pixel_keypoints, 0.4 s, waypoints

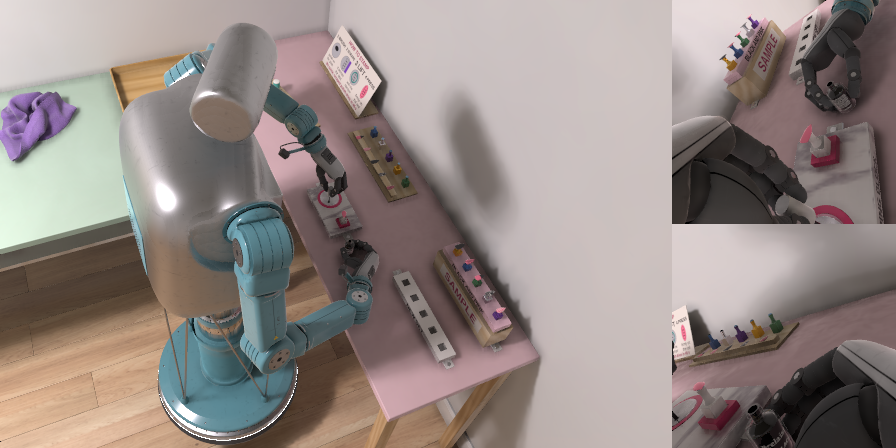R 40 67 1694, -52 -44 74, 85 -38 37, 20, tips 16 28 124, 24 62 126, 7 63 125. L -16 -98 1740, -3 62 79, -86 -42 30, 7, tips 15 -36 124, 24 -58 125, 7 -57 125. Base. Camera 2213, 9 -59 -80

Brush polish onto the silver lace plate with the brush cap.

R538566500509537502517532498t503519494i498489496m500492496 L494403500490445499496449501t503486496i497509496m500505498 B500500500
